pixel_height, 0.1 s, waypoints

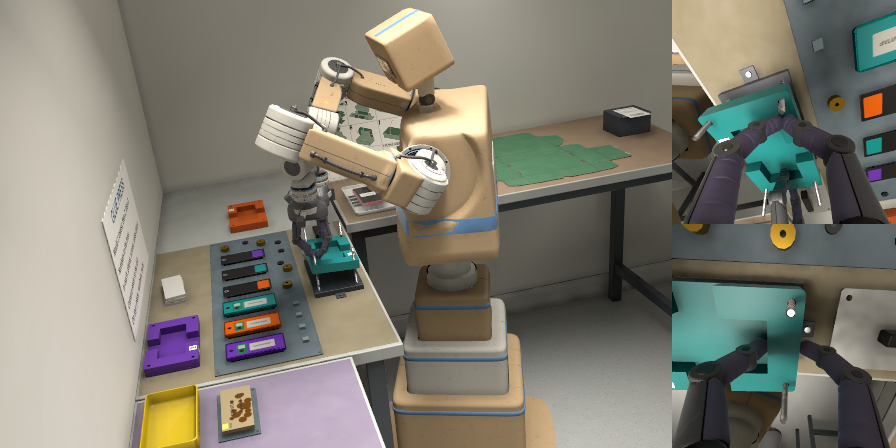R -124 745 1675, -1 100 -6, -19 5 98, 30, tips 0 -24 146, 0 23 147. L -140 709 1523, 1 100 8, -99 0 12, 0, tips 0 5 146, 0 -8 147. Base. Camera 810, -5 39 92, 99 12 0

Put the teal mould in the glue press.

R323238065500500500481t500519493i500472488 L314255094500501500500t500497498i500505498 B500500500
